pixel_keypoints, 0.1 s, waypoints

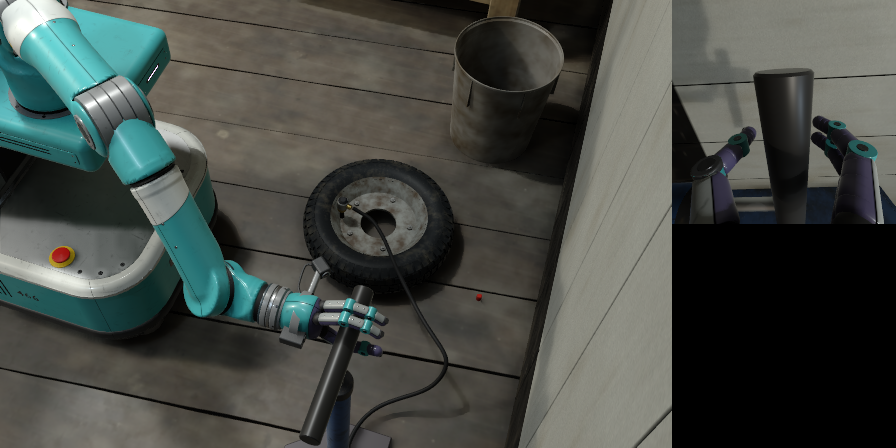R 50 150 1027, 94 27 -18, 0 -56 -83, 56, tips 0 -36 123, 10 35 124, -10 35 123. Camera 1482, 0 -57 -82

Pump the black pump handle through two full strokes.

R381597518465657522462610513t500493500i500506500m500507500
